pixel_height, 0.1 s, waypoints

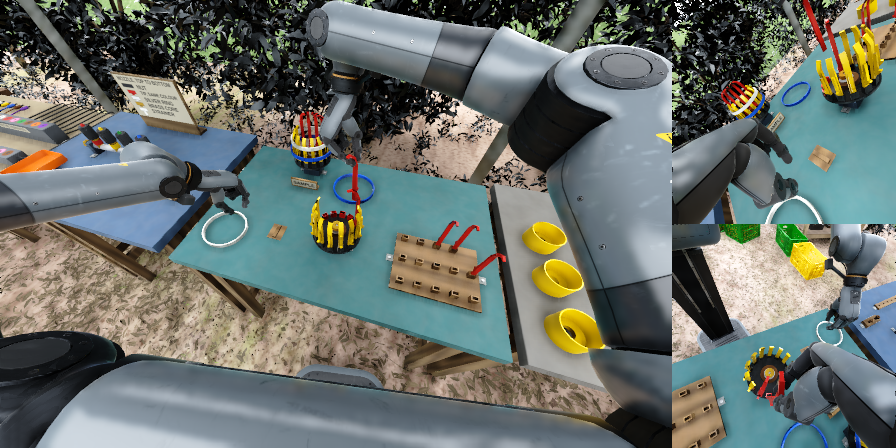R 39 323 443, 49 87 -8, -85 45 -29, 0, tips 16 37 123, 24 53 125, 6 45 64, -14 43 56. L -278 466 421, 0 100 -1, -64 0 -77, 10, tips 17 -27 124, 25 -65 125, 6 -44 75, -13 -40 66. Base. Camera 619, 0 79 61, 100 0 0

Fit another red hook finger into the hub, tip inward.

R350177235500500500501t503509497i499491497m500500500r500500500 L235205153500500500499t500500500i500500500m500499499r500500500
